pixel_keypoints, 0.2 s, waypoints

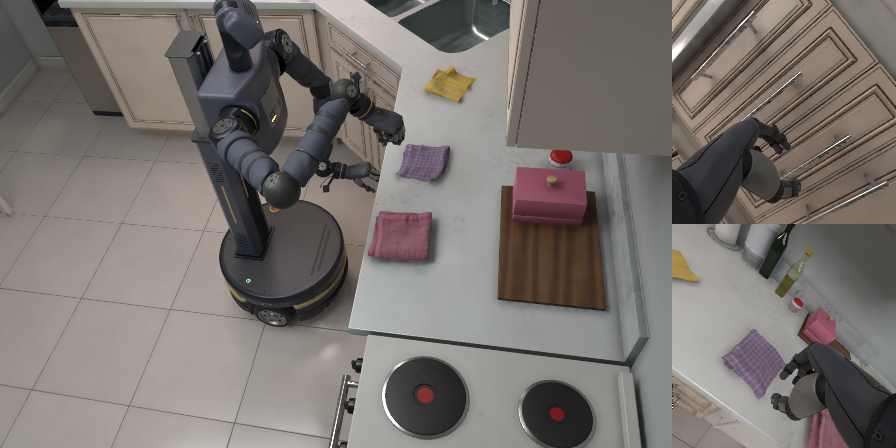R 158 -234 1681, 16 63 76, 98 -3 -19, 12, tips 15 28 125, 15 66 126, 7 44 74, -10 40 66, -22 39 60. L 161 -143 2251, 76 51 39, -61 38 69, 45, tips 15 -14 125, 23 -73 125, 6 -74 125, -10 -40 66, -21 -39 60. Base. Camera 2196, -11 -63 -77

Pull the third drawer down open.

R550327500547376500562376499t500499500i500500500m500500500r500500500l501500500 L521420498540450497550441500t500494500i500502500m500503500r500500501l500499501 B500500500
